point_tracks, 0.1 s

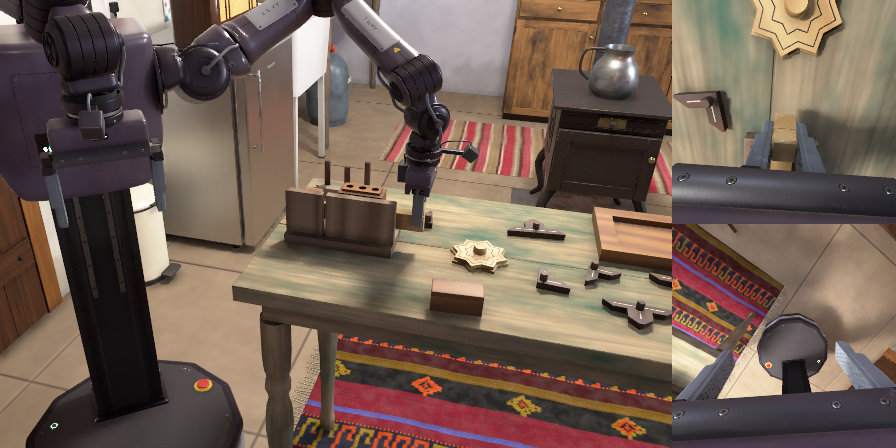R -290 -20 804, -2 87 49, -92 18 -35, 110. L 164 -14 1237, -1 87 49, -27 47 -84, 22. Base. Camera 660, 1 -87 -49
0: (95.4, 118.7, 0.746)
1: (162.4, 198.9, 0.827)
2: (57.4, 216.1, 0.782)
10: (422.0, 160.3, 1.179)
11: (415.7, 220.8, 1.219)
12: (418.9, 211.2, 1.255)
base: (0.000, 0.000, 0.000)

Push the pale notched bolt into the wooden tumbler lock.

0: (95.6, 118.7, 0.746)
1: (162.6, 198.8, 0.827)
2: (57.7, 216.1, 0.782)
10: (413.0, 158.7, 1.182)
11: (407.5, 216.5, 1.232)
12: (409.2, 211.9, 1.249)
